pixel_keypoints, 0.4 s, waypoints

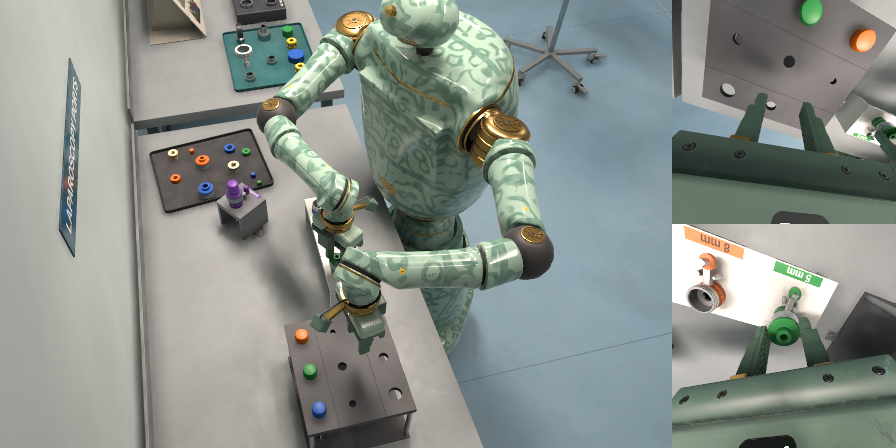R 3 76 1398, 0 66 75, 71 53 -46, 35. L 42 213 1160, 1 65 76, -39 -70 60, 40. Base. Camera 1254, 0 -65 -76

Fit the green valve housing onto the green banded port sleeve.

R500499501502539502499561500 L523616500
